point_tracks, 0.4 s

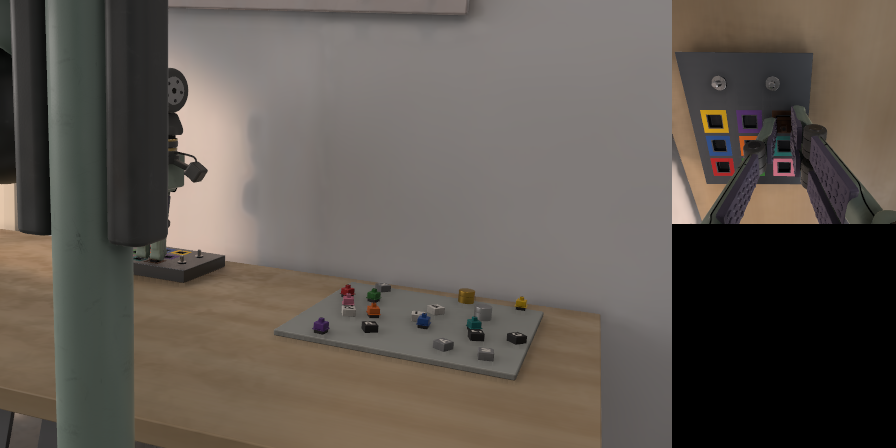R -288 35 1187, -6 98 18, -35 14 -92, 14. Base. Camera 1027, 6 -98 -18
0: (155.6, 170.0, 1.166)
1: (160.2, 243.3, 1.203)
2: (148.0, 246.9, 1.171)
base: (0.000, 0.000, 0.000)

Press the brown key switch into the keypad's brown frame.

0: (155.1, 176.4, 1.167)
1: (157.4, 250.1, 1.198)
2: (150.1, 252.4, 1.179)
